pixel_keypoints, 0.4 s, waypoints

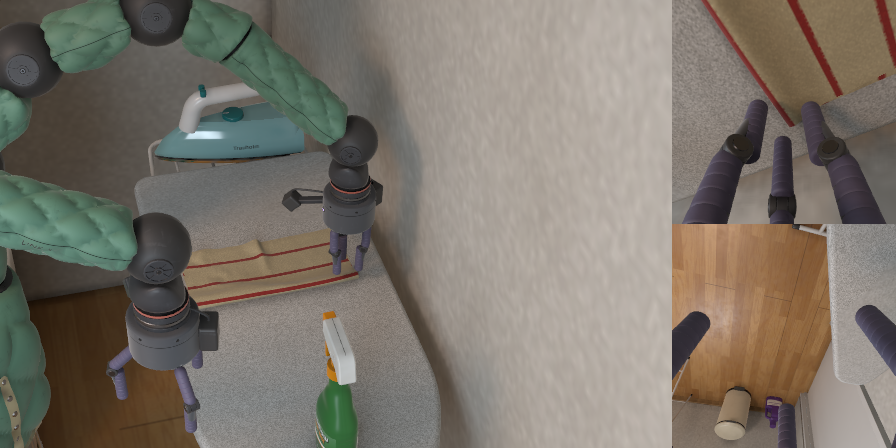R -201 210 1353, -3 76 65, 48 -56 67, 102. L 16 60 1816, -3 76 65, -27 -64 72, 29. Camera 2155, 3 -76 -65

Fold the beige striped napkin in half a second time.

R327653500304807500363707500 L517493511510560510518589511
